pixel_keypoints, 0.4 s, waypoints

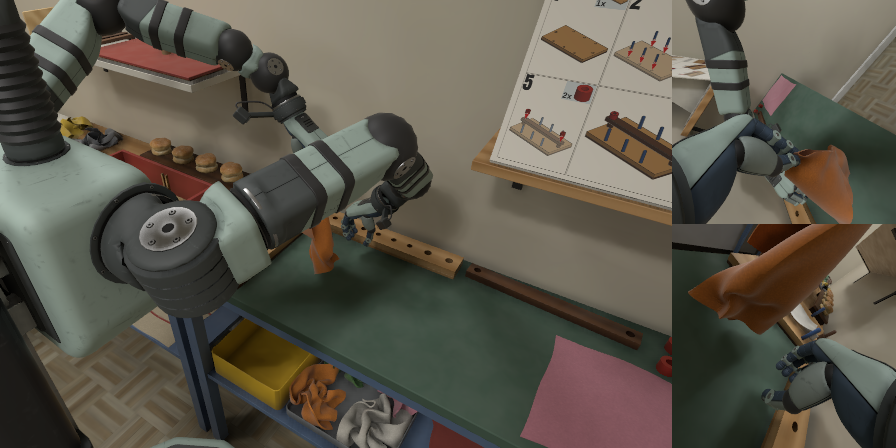R 50 33 1038, -2 81 59, -83 -34 44, 30, tips 13 18 104, 17 61 105, 3 61 105, -11 61 103. L -51 -91 872, -2 82 58, -83 -33 44, 0, tips 13 -33 105, 19 -41 105, 4 -40 106, -11 -39 102. Base. Camera 694, 2 -81 -58

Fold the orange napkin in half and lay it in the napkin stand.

R523455499532527498511514501t500500499i500500500m500501500r500500500 L473306494470396495478400495t503473486i497514494m500509495r500500500 B500500499
